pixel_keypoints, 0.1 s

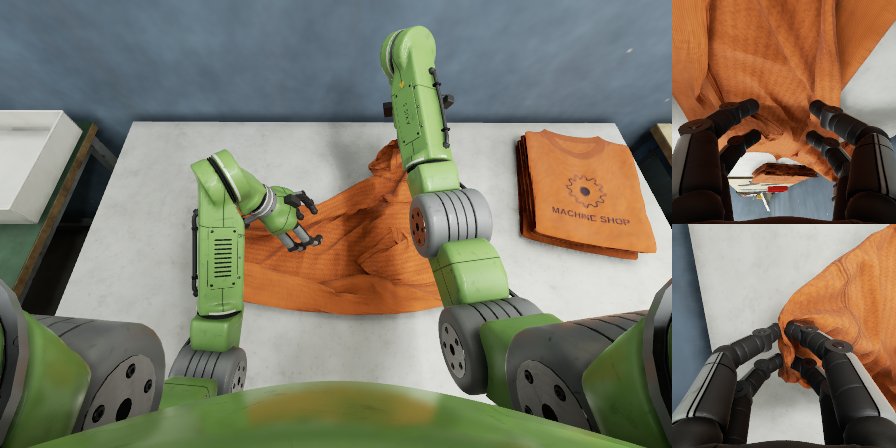R 182 -210 771, 23 34 91, -3 94 -34, 0, tips 18 -8 148, 18 7 148, -18 8 148, -18 -6 148. L -62 5 688, 46 29 84, -18 -90 40, 50, tips 19 33 147, 18 -33 146, -18 -33 147, -18 33 147. Base. Head 0 63. Camera 718, 0 -45 -89

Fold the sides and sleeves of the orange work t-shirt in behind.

R570328534570369529571379530t500536475i500451460m500454463r500546462 L438476500469480502474526498t500500500i500500500m500500500r500500500 B500500500
